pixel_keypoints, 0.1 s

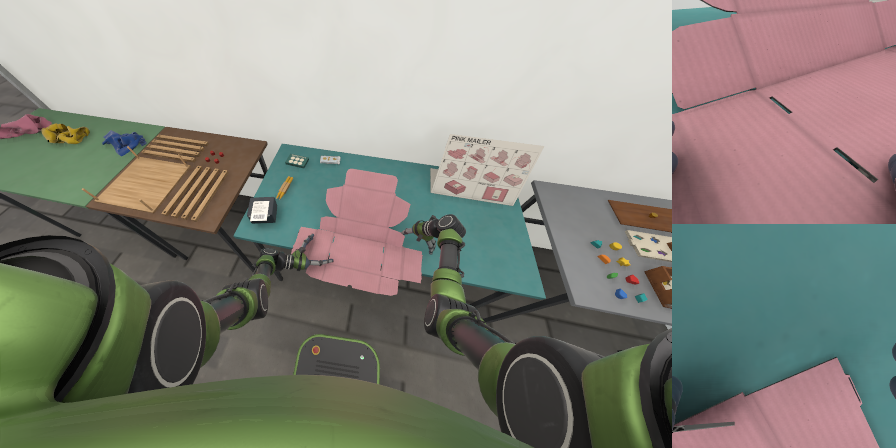R 362 80 1007, 8 44 89, 82 48 -31, 126, tips 0 -73 146, 12 74 147, -12 74 147. L -71 114 1027, 73 -36 59, 63 69 -36, 126, tips 0 75 146, 12 -74 147, -12 -74 146. Base. Camera 1748, 0 -53 -85

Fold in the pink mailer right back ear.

R584516469561519473591545475t500498499i500500500m500500500 L463554506492552510475522504t500492503m500505502 B500500500
